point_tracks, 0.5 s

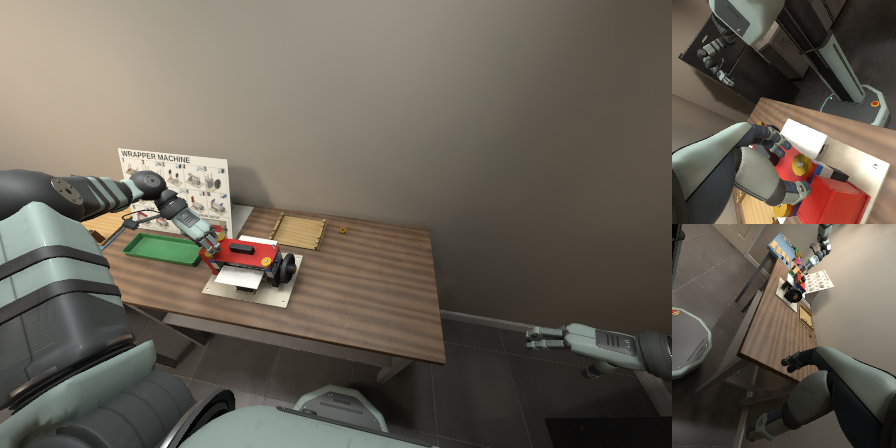R 430 258 434, 0 66 75, -81 -44 38, 79, tips 13 -7 104, 20 85 106, 5 85 105, -9 34 55. L -362 65 626, 1 66 75, -90 -33 29, 44, tips 13 -11 104, 20 -68 105, 5 -68 105, -8 -34 55. Base. Camera 686, 0 -66 -75
0: (615.0, 339.1, 0.344)
1: (588.9, 373.9, 0.415)
2: (527.6, 339.9, 0.453)
3: (0.013, -0.007, 0.104)
4: (0.020, 0.085, 0.106)
5: (0.005, 0.085, 0.105)
6: (-0.009, 0.034, 0.055)
10: (183.5, 217.4, 0.536)
11: (197.4, 242.4, 0.636)
12: (214.1, 250.6, 0.617)
13: (0.013, -0.011, 0.104)
14: (0.020, -0.068, 0.105)
15: (0.005, -0.068, 0.105)
16: (-0.008, -0.034, 0.055)
base: (0.000, 0.000, 0.000)

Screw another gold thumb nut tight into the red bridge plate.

0: (614.8, 338.8, 0.345)
1: (588.7, 373.7, 0.415)
2: (527.5, 339.6, 0.453)
4: (0.020, 0.084, 0.105)
10: (183.2, 218.2, 0.533)
11: (195.2, 245.3, 0.628)
12: (215.8, 249.1, 0.619)
14: (0.020, -0.067, 0.105)
15: (0.005, -0.067, 0.105)
